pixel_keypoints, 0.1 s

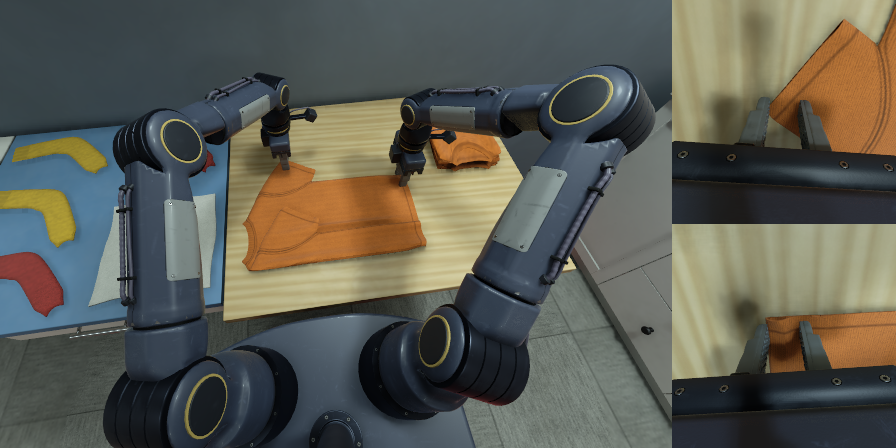R 179 -130 814, 0 50 87, 15 86 -49, 31. L -145 -179 843, 0 49 87, 15 86 -49, 29. Base. Camera 655, 0 -50 -87

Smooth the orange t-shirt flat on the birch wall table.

R573383500561422498566439503 L442359501449416503448399498
